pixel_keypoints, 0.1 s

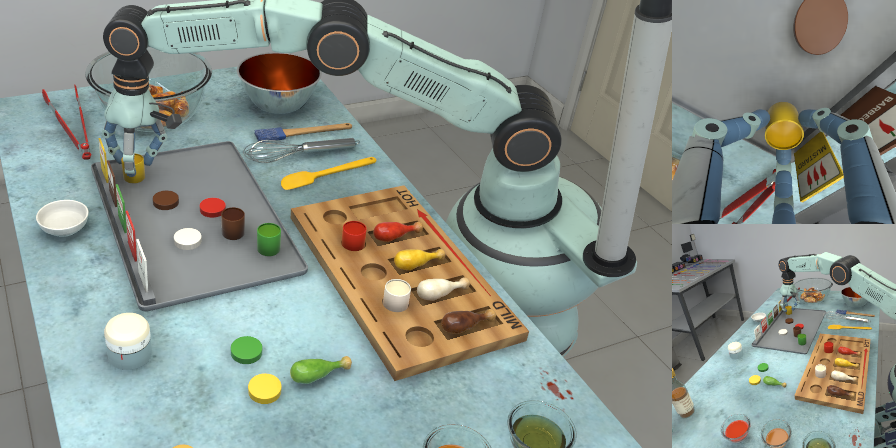R -374 -116 1475, -12 81 58, -82 24 -51, 37, tips 0 -26 147, 22 13 147, -24 14 146. Base. Camera 871, 7 -79 -61

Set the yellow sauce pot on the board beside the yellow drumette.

R297319500309402497287409503t500506497i491494495m509496496 B500500500
